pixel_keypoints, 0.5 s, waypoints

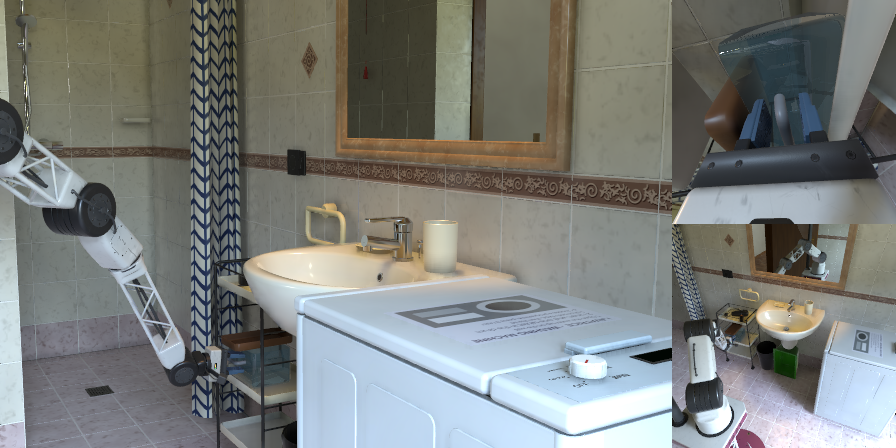R -297 422 2358, 85 4 52, -9 99 7, 36. Camera 1119, 0 -99 -12

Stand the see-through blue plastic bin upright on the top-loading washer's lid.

R367707500403699501403708500
